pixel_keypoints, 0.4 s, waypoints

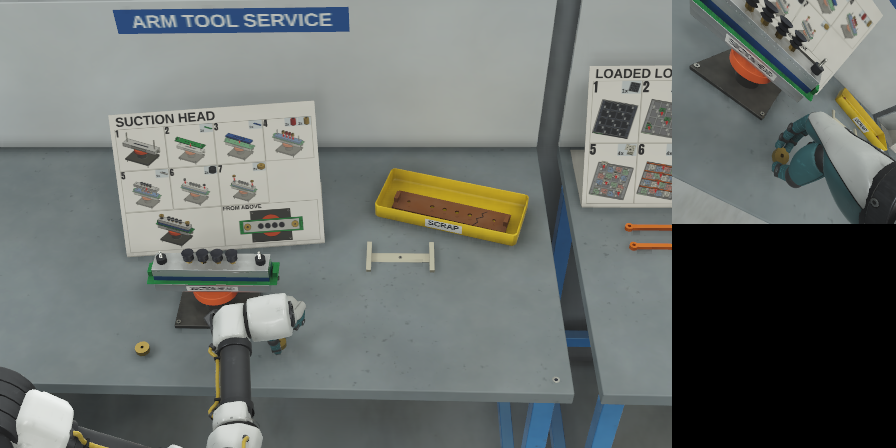R -109 218 1693, 4 71 70, 3 -70 71, 19, tips 15 29 124, 24 62 125, 6 64 125, -9 41 60, -21 40 54. Base. Camera 1379, -5 -71 -70

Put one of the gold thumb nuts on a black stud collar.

R428551473437625478433611471t501514496i499492497m500494497r499501497l500501498 B500500500
